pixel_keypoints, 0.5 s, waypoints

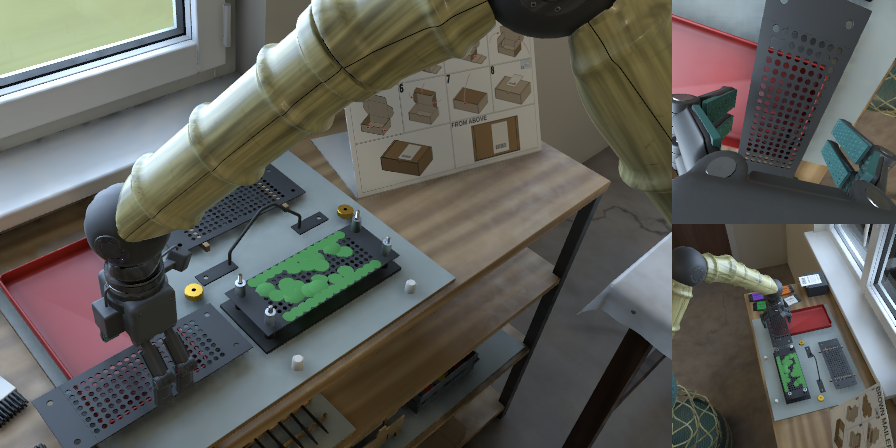R -237 172 891, -9 74 66, 67 54 -51, 112. Base. Camera 798, 9 -74 -66

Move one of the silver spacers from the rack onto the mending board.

R342553496327630477367680516 B501500500
